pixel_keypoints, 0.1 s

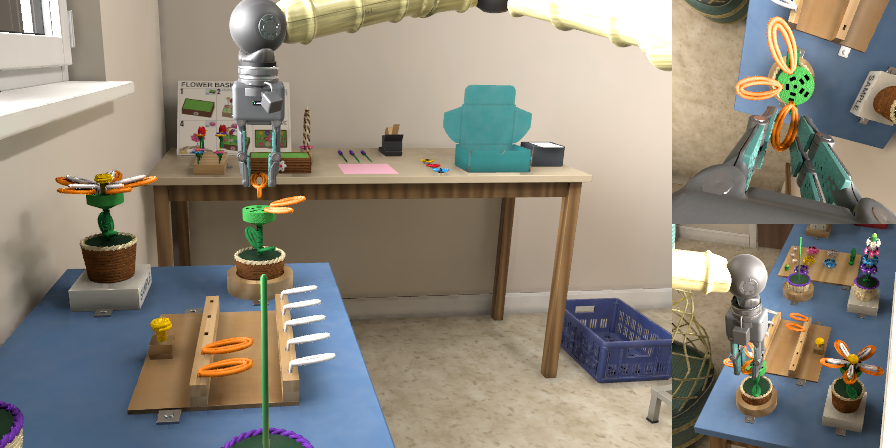R -127 -85 1004, -3 95 31, -99 1 -12, 29. Camera 377, 2 -96 -27

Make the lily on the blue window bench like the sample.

R422321503434429503413429504
